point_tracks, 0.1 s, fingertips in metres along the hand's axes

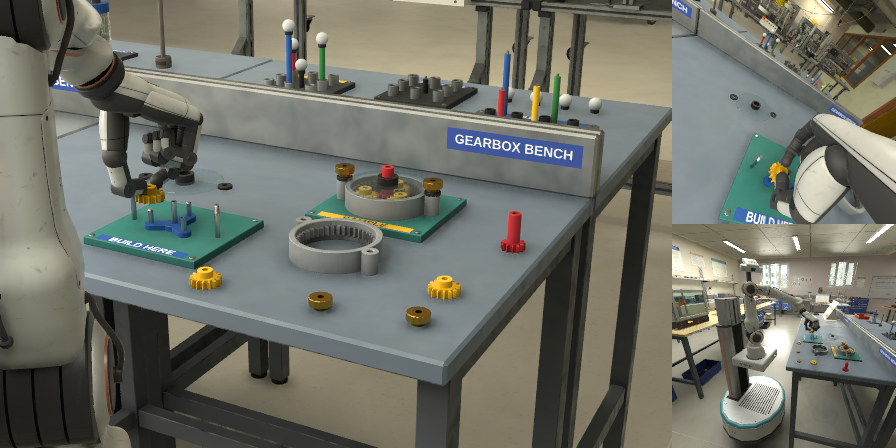R -251 -42 1405, 2 92 40, 63 -32 70, 2, tips 25 49 154, 27 82 156, 9 64 89, -14 61 80, -31 59 72. Base. Camera 536, 0 -93 -36
0: (142.6, 107.6, 1.357)
1: (144.9, 194.6, 1.397)
2: (157.4, 189.6, 1.413)
3 thumb: (0.025, 0.049, 0.154)
4 index: (0.027, 0.082, 0.156)
5 middle: (0.009, 0.064, 0.089)
6 ring: (-0.014, 0.061, 0.080)
7 little: (-0.031, 0.059, 0.072)
base: (0.000, 0.000, 0.000)

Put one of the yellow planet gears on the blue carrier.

0: (142.4, 111.6, 1.356)
1: (145.8, 197.9, 1.399)
2: (157.3, 193.2, 1.413)
3 thumb: (0.027, 0.065, 0.146)
4 index: (0.029, 0.066, 0.148)
6 ring: (-0.014, 0.062, 0.079)
7 little: (-0.030, 0.059, 0.073)
